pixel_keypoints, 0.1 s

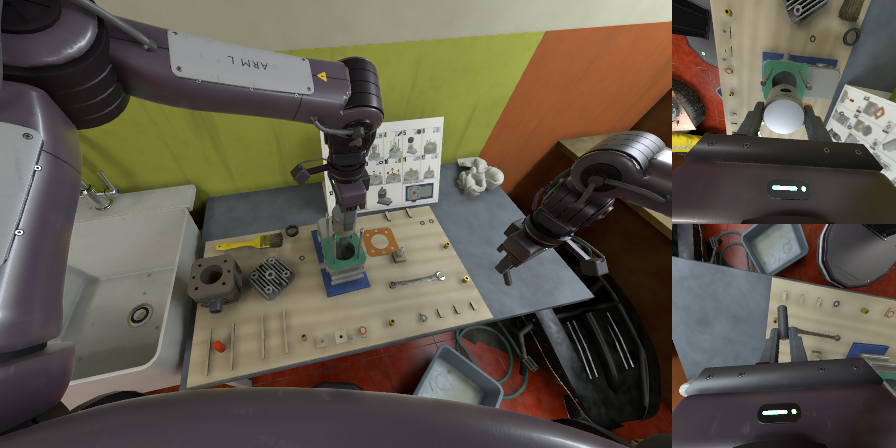R 378 93 563, 0 61 79, -90 35 -27, 14. L 18 -21 567, 0 62 79, -26 -76 60, 56. Base. Head 3 52. Camera 1495, 0 -61 -79

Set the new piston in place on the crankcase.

R701514500671558497664563503 L509437539504479527511511540 B500500500 E500500
